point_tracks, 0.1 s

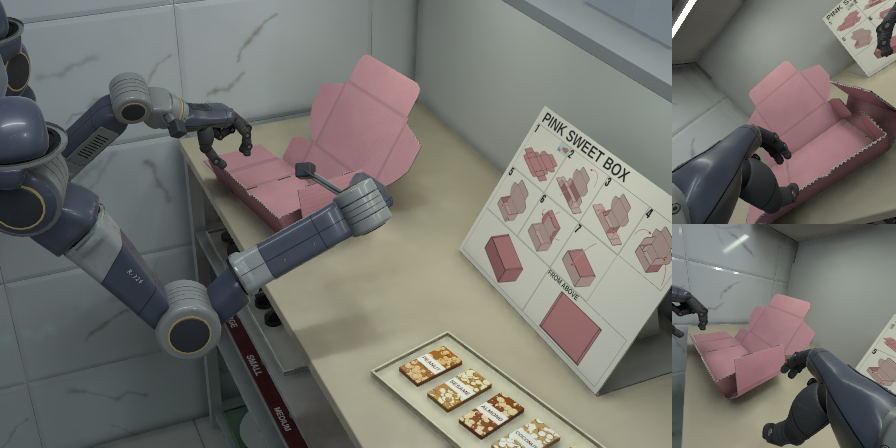R 12 -14 1614, -31 47 83, 45 -70 56, 73, tips 15 3 124, 23 91 125, 6 91 125, -10 40 66, -21 39 59. L -193 -128 1793, 29 69 66, -80 56 -23, 34, tips 15 -22 124, 24 -71 126, 7 -71 126, -10 -40 66, -21 -39 60. Base. Camera 984, 0 -84 -54
0: (366.0, 178.5, 1.515)
1: (329.6, 234.0, 1.588)
2: (354.0, 195.6, 1.640)
3: (0.015, 0.003, 0.124)
4: (0.023, 0.091, 0.125)
5: (0.006, 0.091, 0.125)
6: (-0.010, 0.040, 0.066)
7: (-0.021, 0.039, 0.059)
10: (207.5, 104.5, 1.715)
11: (220.0, 162.1, 1.787)
12: (243.7, 146.5, 1.800)
13: (0.015, -0.022, 0.124)
14: (0.024, -0.071, 0.126)
15: (0.007, -0.071, 0.126)
16: (-0.010, -0.040, 0.066)
17: (-0.021, -0.039, 0.060)
base: (0.000, 0.000, 0.000)

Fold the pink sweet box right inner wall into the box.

0: (366.0, 178.2, 1.515)
1: (329.7, 233.6, 1.589)
2: (354.0, 195.3, 1.641)
6: (-0.010, 0.039, 0.066)
10: (209.5, 114.0, 1.726)
11: (222.3, 170.6, 1.799)
12: (245.0, 155.6, 1.811)
13: (0.015, -0.023, 0.124)
14: (0.024, -0.069, 0.126)
15: (0.007, -0.069, 0.126)
16: (-0.010, -0.041, 0.067)
17: (-0.021, -0.039, 0.059)
